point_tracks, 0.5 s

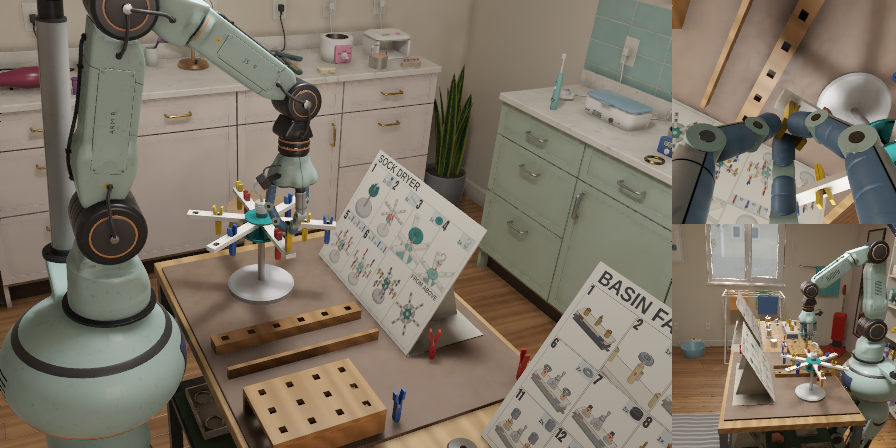R -90 2 1369, -7 92 40, -45 -38 81, 6, tips 0 -11 146, 10 5 147, -9 5 147. Base. Camera 910, 6 -88 -48
0: (291.9, 166.2, 1.322)
1: (292.0, 226.7, 1.359)
2: (286.7, 221.6, 1.380)
3: (0.000, -0.011, 0.146)
4: (0.010, 0.005, 0.147)
5: (-0.009, 0.005, 0.147)
base: (0.000, 0.000, 0.000)

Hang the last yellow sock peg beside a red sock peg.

0: (291.3, 178.6, 1.334)
1: (291.1, 237.5, 1.374)
2: (287.0, 233.5, 1.390)
3: (0.000, -0.009, 0.145)
4: (0.004, 0.002, 0.144)
5: (-0.004, 0.002, 0.144)
